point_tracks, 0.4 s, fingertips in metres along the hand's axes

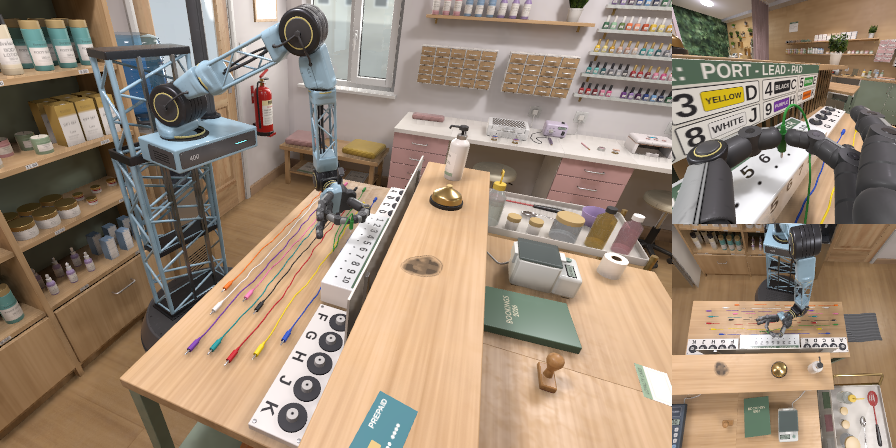R 44 -8 1027, 28 55 -79, -96 11 -27, 3, tips 0 -15 158, 30 95 176, 0 11 160, -30 95 176. Camera 682, 4 -85 -52
0: (338.1, 199.7, 1.122)
1: (354.0, 219.8, 1.030)
2: (346.3, 220.7, 1.024)
3 thumb: (0.000, -0.015, 0.158)
4 index: (0.030, 0.095, 0.176)
5 middle: (0.000, 0.011, 0.160)
6 ring: (-0.030, 0.095, 0.176)

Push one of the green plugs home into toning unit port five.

0: (337.7, 200.1, 1.120)
1: (353.0, 220.3, 1.028)
2: (346.5, 221.1, 1.023)
3 thumb: (0.000, -0.008, 0.154)
4 index: (0.030, 0.096, 0.176)
5 middle: (0.000, -0.002, 0.152)
